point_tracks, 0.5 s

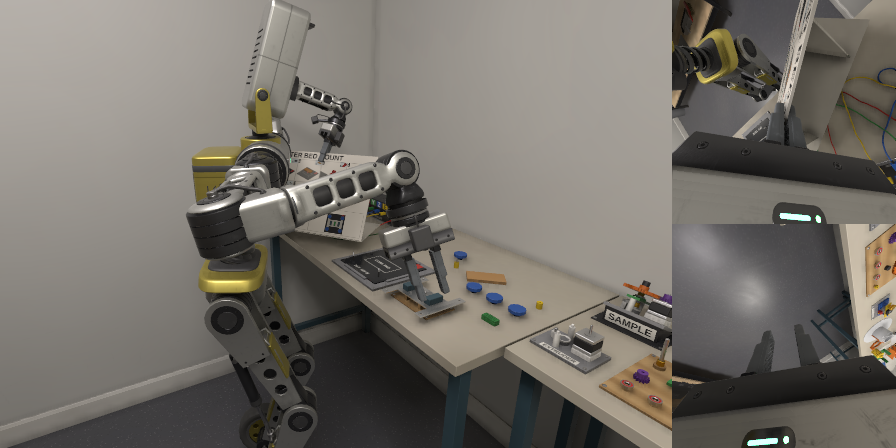R 162 110 698, 31 95 9, 95 -31 6, 30. L -51 -238 1523, -36 93 -7, 38 21 90, 3. Base. Camera 573, 0 -95 -32
0: (410.4, 220.9, 0.687)
1: (417.3, 293.1, 0.696)
2: (444.9, 283.6, 0.699)
10: (333.0, 128.5, 1.531)
11: (322.5, 159.4, 1.533)
12: (320.0, 157.2, 1.513)
base: (0.000, 0.000, 0.000)

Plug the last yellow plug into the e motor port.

0: (410.3, 221.0, 0.687)
1: (417.2, 293.2, 0.696)
2: (444.9, 283.7, 0.699)
10: (337.0, 126.3, 1.534)
11: (325.7, 157.0, 1.541)
12: (323.0, 155.1, 1.524)
